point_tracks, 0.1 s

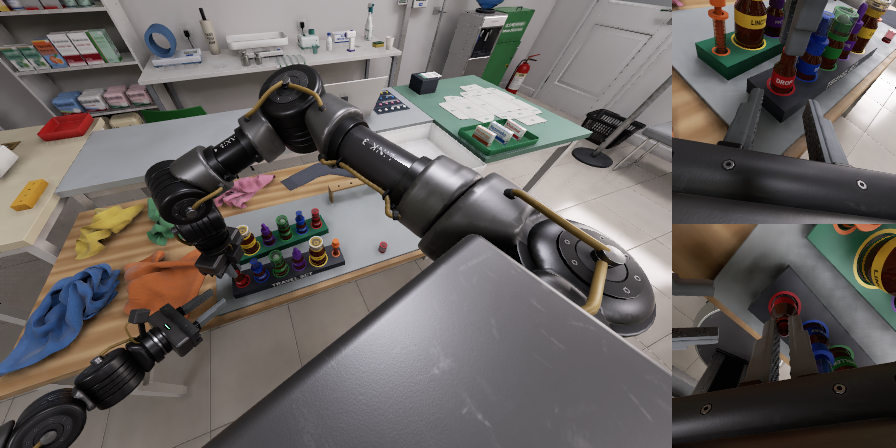R -268 122 591, -3 62 78, 20 -76 62, 10. L -308 191 568, 50 -44 75, 85 40 -33, 39. Base. Head -36 51. Camera 637, 0 -63 -78
0: (216.1, 244.2, 0.497)
1: (230.6, 274.4, 0.581)
2: (236.1, 264.1, 0.600)
10: (162.7, 337.0, 0.478)
11: (221.4, 304.4, 0.558)
12: (205.8, 292.4, 0.578)
base: (0.000, 0.000, 0.000)
head: (-0.627, 0.890)

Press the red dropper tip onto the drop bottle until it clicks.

0: (217.4, 245.8, 0.502)
1: (232.6, 273.7, 0.589)
2: (236.1, 266.9, 0.602)
10: (162.5, 337.1, 0.478)
11: (221.3, 304.4, 0.558)
12: (205.7, 292.4, 0.578)
